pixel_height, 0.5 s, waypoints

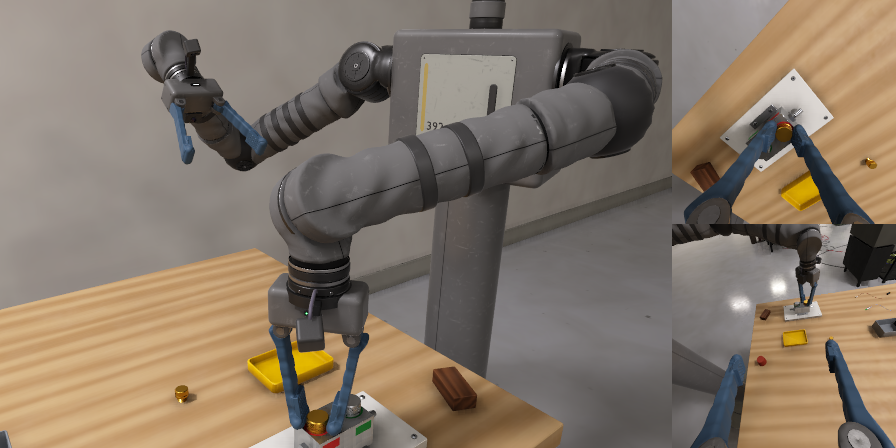R -185 168 896, 53 58 -62, -76 -1 -65, 124. L -13 394 499, 0 100 0, -98 0 22, 25. Camera 466, 1 32 95, 100 -2 0

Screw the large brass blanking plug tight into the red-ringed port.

L317413072500518500510
